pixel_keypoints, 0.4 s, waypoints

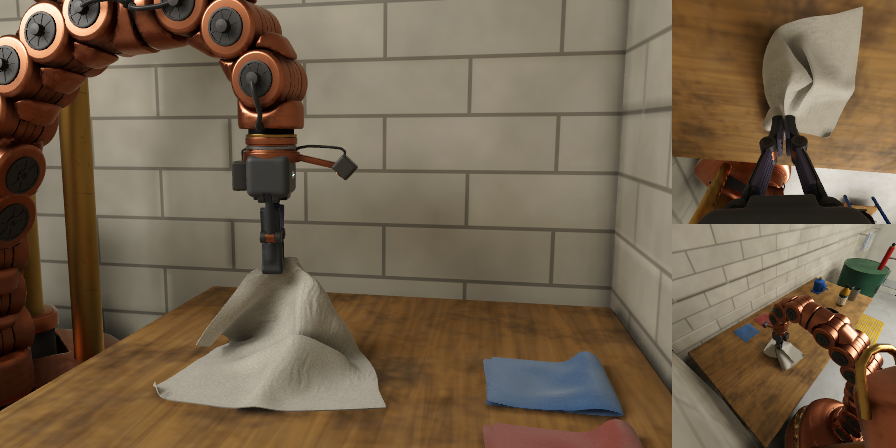R -79 47 804, 0 99 15, -7 15 -99, 2. Camera 297, 0 -99 -15

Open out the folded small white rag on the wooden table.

R387466449389611448391616453
